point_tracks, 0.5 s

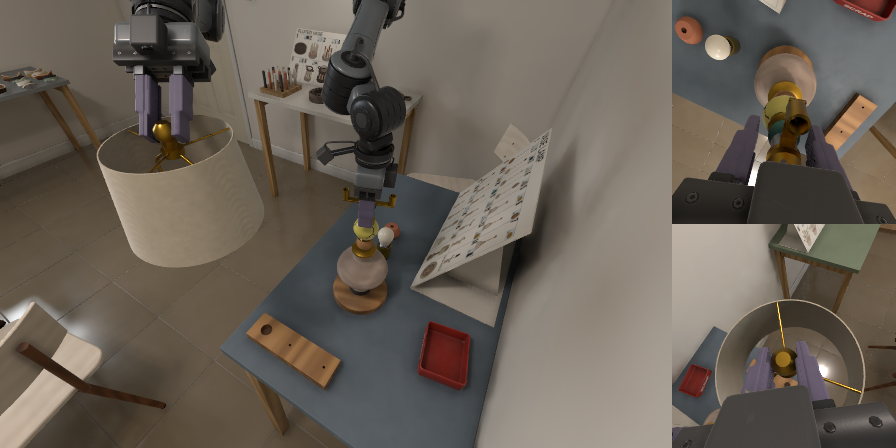R -210 -115 369, 4 100 -6, -100 3 -5, 26. L 65 -25 622, -1 73 69, -22 67 -71, 50. Base. Camera 1428, 0 -73 -68
0: (164.2, 35.3, 0.376)
1: (183.6, 128.8, 0.370)
2: (145.1, 129.4, 0.368)
10: (371.8, 160.6, 0.540)
11: (364.0, 222.3, 0.597)
12: (369.0, 200.6, 0.647)
base: (0.000, 0.000, 0.000)

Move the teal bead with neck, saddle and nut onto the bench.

0: (163.9, 34.7, 0.376)
1: (178.7, 128.4, 0.369)
2: (149.3, 128.8, 0.368)
10: (371.5, 160.9, 0.540)
11: (364.9, 217.4, 0.608)
12: (367.6, 205.6, 0.636)
